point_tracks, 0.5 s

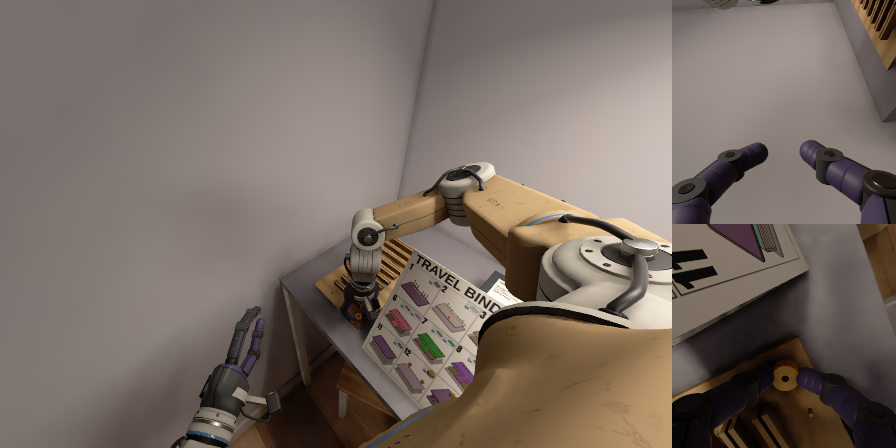R 65 257 707, 0 77 63, -98 12 -15, 15, tips 0 -15 146, 0 16 146. L -148 181 475, 14 -62 77, 0 78 63, 24, tips 0 20 146, 0 -20 146. Base. Head -40 39. Camera 670, 0 -77 -63
0: (360.8, 288.5, 0.631)
1: (364.1, 313.4, 0.709)
2: (352.0, 315.7, 0.704)
3: (0.000, -0.015, 0.146)
4: (0.000, 0.016, 0.146)
10: (226.1, 391.4, 0.383)
11: (258.6, 325.1, 0.489)
12: (254.1, 312.6, 0.461)
13: (0.000, 0.020, 0.146)
14: (0.000, -0.020, 0.146)
base: (0.000, 0.000, 0.000)
head: (-0.701, 0.681)

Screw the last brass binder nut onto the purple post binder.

0: (361.0, 285.6, 0.626)
1: (361.6, 311.7, 0.703)
2: (354.6, 313.0, 0.700)
3: (0.000, -0.003, 0.140)
4: (0.000, -0.001, 0.138)
10: (226.2, 391.5, 0.383)
11: (258.6, 325.1, 0.489)
12: (254.1, 312.6, 0.461)
head: (-0.699, 0.681)
